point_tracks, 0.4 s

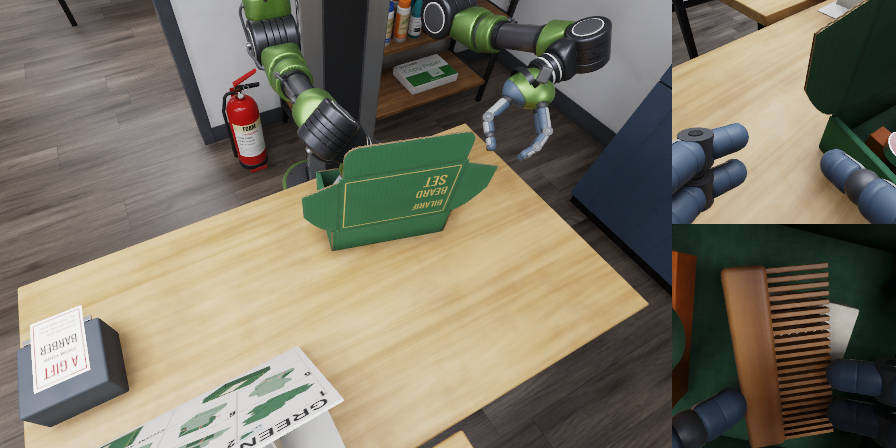R 50 -46 818, 1 59 81, -86 41 -30, 40, tips 0 -28 129, 12 30 131, -12 30 132. L 324 -143 732, -34 94 -2, -92 -33 22, 42, tips 0 30 145, 12 -29 147, -12 -29 147. Base. Camera 1517, 1 -57 -82
0: (361.6, 159.7, 0.721)
1: (370.9, 195.5, 0.827)
2: (346.7, 206.9, 0.809)
3: (0.000, -0.028, 0.129)
4: (0.012, 0.030, 0.131)
5: (-0.012, 0.030, 0.132)
10: (528.7, 87.1, 0.734)
11: (491.0, 142.2, 0.739)
12: (524.4, 151.6, 0.725)
13: (0.000, 0.030, 0.145)
14: (0.012, -0.029, 0.147)
15: (-0.012, -0.029, 0.147)
base: (0.000, 0.000, 0.000)

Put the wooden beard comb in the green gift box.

0: (360.9, 161.6, 0.726)
1: (367.4, 198.3, 0.829)
2: (349.1, 206.9, 0.816)
3: (0.000, -0.021, 0.127)
4: (0.012, 0.022, 0.129)
5: (-0.012, 0.023, 0.129)
10: (528.7, 87.0, 0.734)
11: (490.9, 142.1, 0.739)
12: (524.4, 151.5, 0.725)
